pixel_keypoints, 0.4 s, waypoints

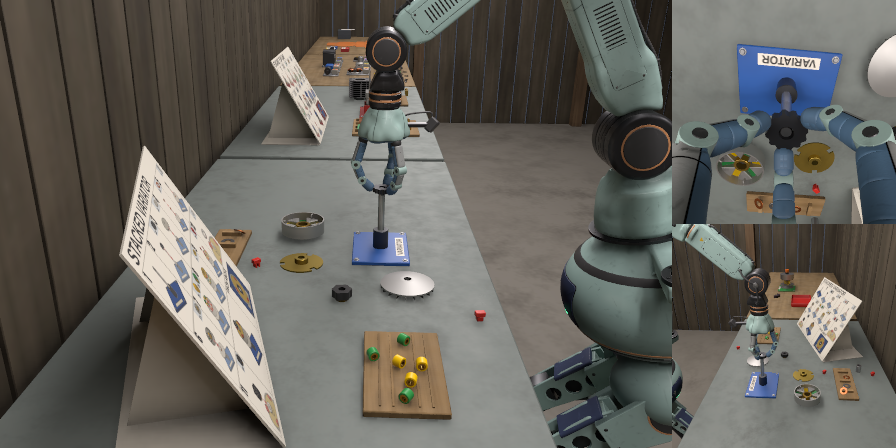R 90 -77 1209, 0 92 39, -47 34 -81, 31, tips 0 -21 147, 22 12 147, -21 12 146. Base. Camera 512, 0 -93 -37

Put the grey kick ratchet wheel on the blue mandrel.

R547365507549451502541459512t500506498i493496498m506495497
